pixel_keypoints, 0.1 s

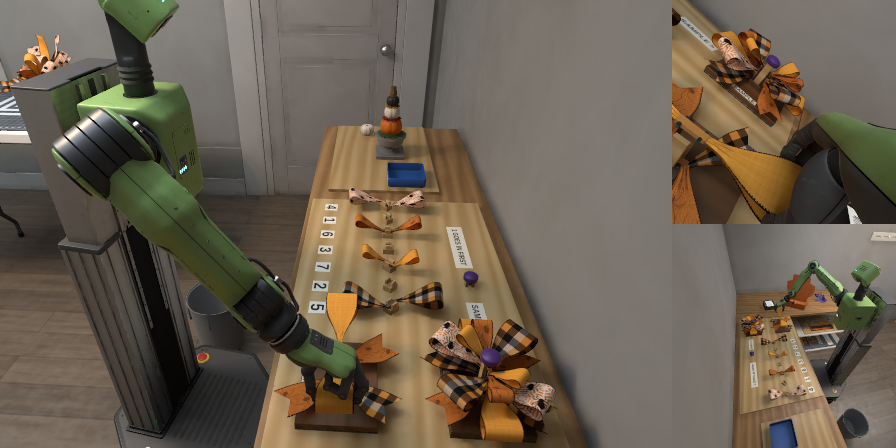R -1 283 778, 6 91 42, 99 -2 -10, 43, tips 15 15 124, 24 76 125, 6 70 125, -10 43 56. Base. Camera 1593, 0 -84 -54

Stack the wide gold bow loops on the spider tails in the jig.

R494667501484755500513756502t500510499i500493499m500496499r500500500 B500500500
